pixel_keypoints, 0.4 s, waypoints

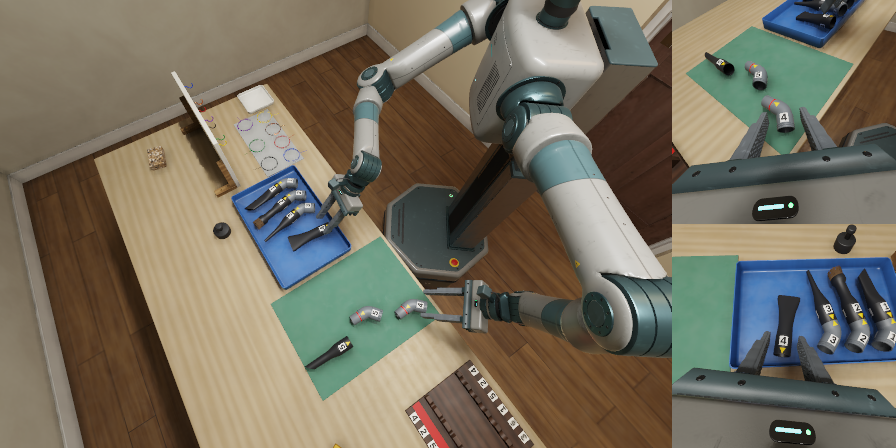R -40 -4 1027, -48 60 64, -39 -80 46, 51. L 270 237 914, -70 14 70, 23 -88 41, 58. Camera 995, -1 -43 -90

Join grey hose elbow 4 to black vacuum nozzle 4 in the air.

R502475539489520539482495537 L621624550584602543581640544
